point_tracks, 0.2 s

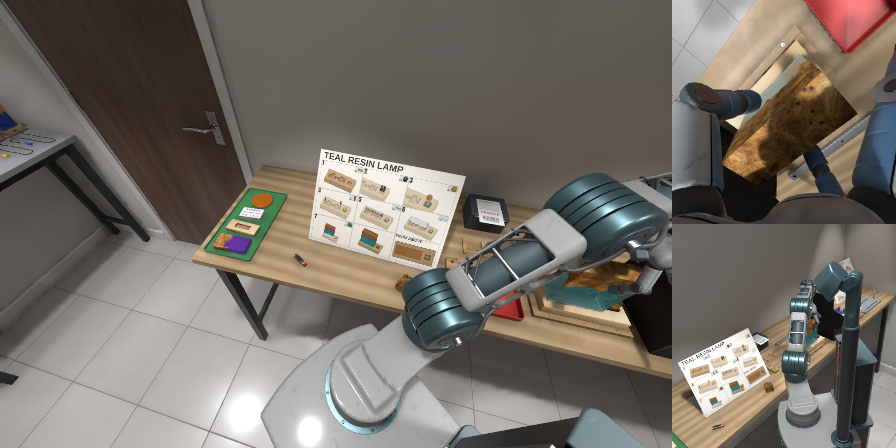R 640 112 611, -1 67 75, 26 -72 65, 70, tips 0 -44 157, 124 0 138, 0 45 158, -124 0 139. Base. Camera 699, 0 -67 -74
0: (654.5, 239.0, 0.522)
1: (615.5, 287.4, 0.582)
2: (599.6, 255.4, 0.640)
3: (0.000, -0.044, 0.157)
4: (0.124, 0.000, 0.138)
5: (0.000, 0.045, 0.158)
6: (-0.124, 0.000, 0.139)
base: (0.000, 0.000, 0.000)

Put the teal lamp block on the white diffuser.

0: (655.0, 239.0, 0.522)
1: (616.0, 287.4, 0.582)
2: (600.1, 255.4, 0.640)
6: (-0.123, 0.000, 0.138)
